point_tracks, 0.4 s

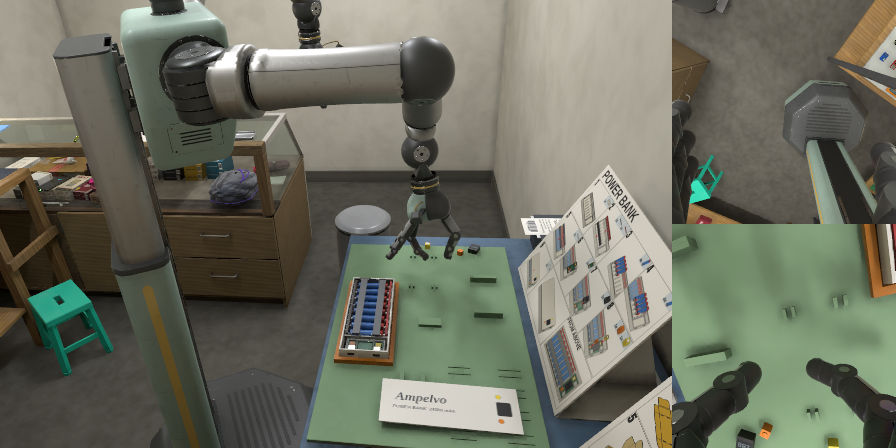R 221 63 1175, 20 93 32, -92 7 39, 33, tips 0 -26 145, 23 99 132, 0 24 147, -23 102 130. L -60 -363 1499, 7 86 50, 34 45 -83, 126, tips 0 76 145, 23 -74 147, 0 -74 147, -23 -74 147. Base. Camera 735, -7 -86 -50
0: (426.8, 200.8, 1.137)
1: (446.6, 251.1, 1.165)
2: (423.0, 252.2, 1.185)
3: (0.000, -0.026, 0.145)
4: (0.023, 0.099, 0.132)
5: (0.000, 0.024, 0.147)
6: (-0.023, 0.102, 0.130)
10: (310.0, 51.2, 1.439)
11: (322.1, 101.5, 1.439)
12: (306.4, 88.5, 1.559)
13: (0.000, 0.076, 0.145)
14: (0.023, -0.074, 0.147)
15: (0.000, -0.074, 0.147)
16: (-0.023, -0.074, 0.147)
base: (0.000, 0.000, 0.000)

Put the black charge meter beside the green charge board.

0: (444.1, 193.5, 1.167)
1: (460.9, 238.0, 1.219)
2: (439.9, 244.8, 1.210)
3: (0.000, -0.027, 0.146)
4: (0.023, 0.102, 0.129)
6: (-0.023, 0.103, 0.129)
10: (310.1, 51.3, 1.439)
11: (322.1, 101.5, 1.438)
12: (306.4, 88.5, 1.559)
